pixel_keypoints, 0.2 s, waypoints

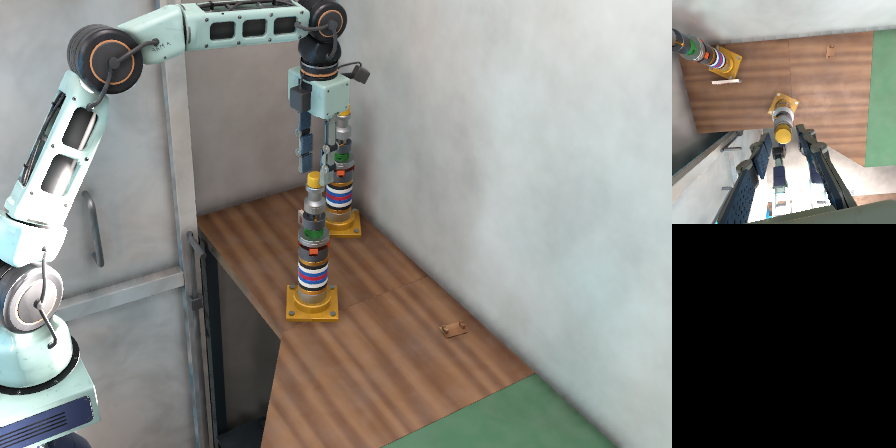R -36 -103 1476, -4 82 57, 67 44 -59, 45. Base. Camera 1092, 4 -82 -57

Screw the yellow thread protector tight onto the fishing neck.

R473308483458391482485409486 B500500500
